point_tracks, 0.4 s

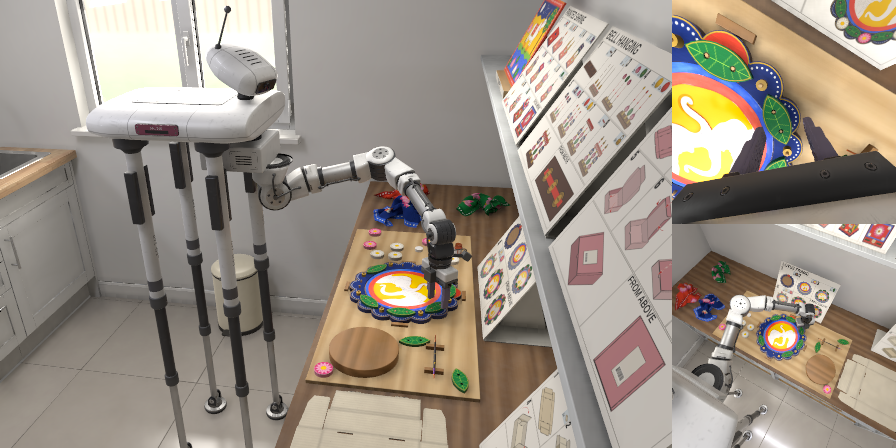R 303 224 1705, 3 90 44, 50 37 -79, 52. Base. Camera 1005, -2 -90 -43
0: (438.9, 263.3, 1.652)
1: (429.2, 292.6, 1.733)
2: (444.6, 304.1, 1.676)
base: (0.000, 0.000, 0.000)

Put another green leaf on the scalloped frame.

0: (428.7, 273.8, 1.590)
1: (422.2, 303.1, 1.673)
2: (431.4, 317.0, 1.610)
